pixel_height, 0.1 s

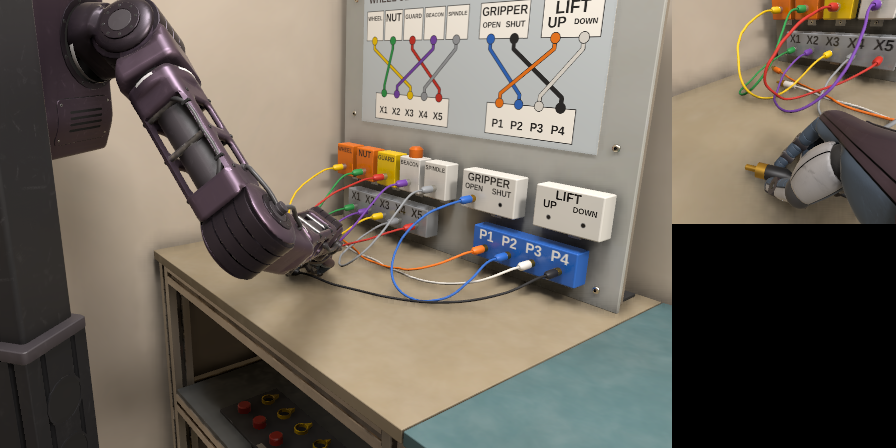R -76 395 1051, -55 74 37, 56 0 83, 4, tips 13 27 104, 13 50 105, 5 37 56, -8 34 50, -18 33 45. Base. Camera 408, 0 28 96, 100 -1 0

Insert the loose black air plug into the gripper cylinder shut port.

R293261027500500500496t502514495i502489496m500500498r500501498l500500498
